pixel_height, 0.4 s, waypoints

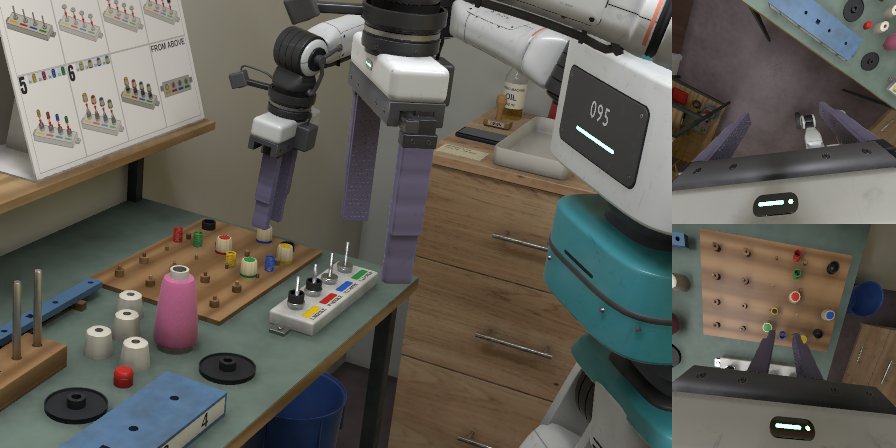R -38 602 1581, -10 99 4, 43 1 90, 32. L 73 354 908, 0 100 0, -23 0 97, 128. Camera 696, 4 36 93, 99 -11 0

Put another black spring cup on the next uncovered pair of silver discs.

R214188080508500515503 L374235342
